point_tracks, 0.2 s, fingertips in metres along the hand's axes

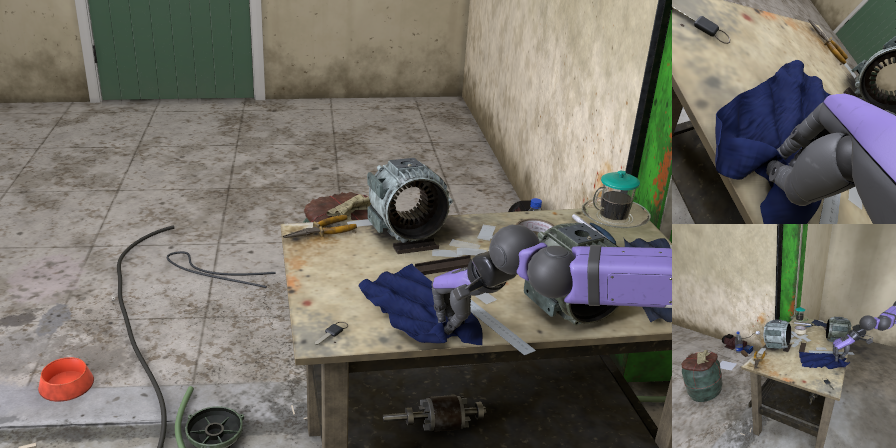R 196 177 1379, 0 88 48, -55 -40 73, 0, tips 19 45 121, 19 59 122, 4 46 122, -13 48 119, -28 51 106. Base. Camera 1395, 0 -88 -48
0: (452.9, 265.9, 1.322)
1: (451.9, 327.7, 1.371)
2: (444.3, 322.0, 1.386)
3 thumb: (0.019, 0.045, 0.121)
4 index: (0.019, 0.059, 0.122)
5 middle: (0.004, 0.046, 0.122)
6 ring: (-0.013, 0.048, 0.119)
7 little: (-0.028, 0.051, 0.106)
base: (0.000, 0.000, 0.000)

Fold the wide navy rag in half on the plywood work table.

0: (452.1, 256.9, 1.318)
1: (451.2, 319.2, 1.368)
2: (443.6, 313.7, 1.383)
3 thumb: (0.019, 0.072, 0.105)
4 index: (0.020, 0.042, 0.116)
5 middle: (0.005, 0.038, 0.118)
6 ring: (-0.013, 0.049, 0.119)
7 little: (-0.028, 0.050, 0.106)
